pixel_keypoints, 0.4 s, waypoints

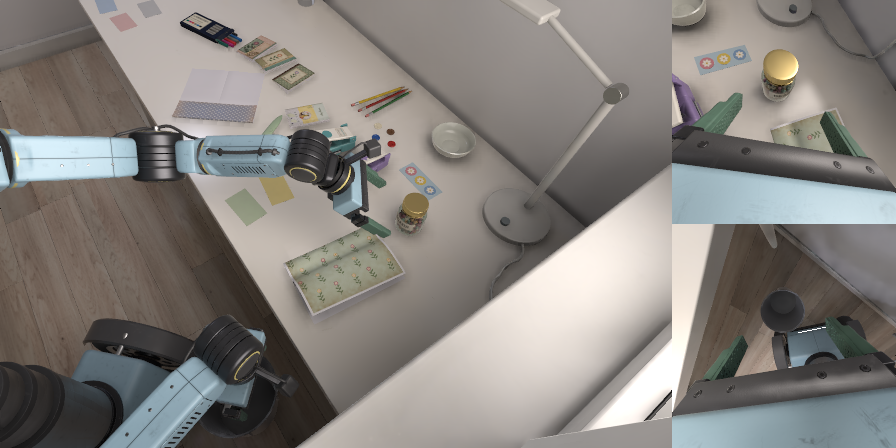R -154 280 722, -4 53 85, -18 83 -53, 110. L 92 -35 810, 67 38 64, 1 86 -52, 110. Camera 758, 4 -53 -85

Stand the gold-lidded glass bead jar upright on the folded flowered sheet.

R404707500 L513437491559508501544430499
